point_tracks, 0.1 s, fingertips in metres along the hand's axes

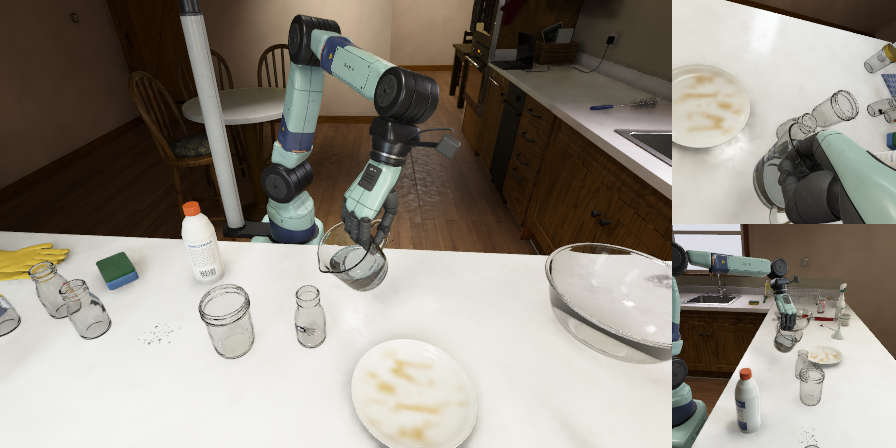R 84 22 638, 27 69 67, -76 58 -29, 0, tips 26 67 103, 19 78 126, 3 67 126, -12 68 121, -28 76 108. Camera 554, -3 -84 -55
0: (368.4, 184.0, 0.557)
1: (386.2, 232.1, 0.641)
2: (378.1, 238.8, 0.635)
3 thumb: (0.026, 0.067, 0.103)
4 index: (0.019, 0.078, 0.126)
5 middle: (0.003, 0.067, 0.126)
6 ring: (-0.012, 0.068, 0.121)
7 little: (-0.028, 0.076, 0.108)

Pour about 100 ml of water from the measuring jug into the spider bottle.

0: (355.8, 189.3, 0.544)
1: (379.3, 233.5, 0.630)
2: (371.2, 240.9, 0.626)
3 thumb: (0.025, 0.080, 0.089)
4 index: (0.021, 0.069, 0.126)
5 middle: (0.004, 0.054, 0.121)
6 ring: (-0.012, 0.065, 0.120)
7 little: (-0.028, 0.075, 0.108)
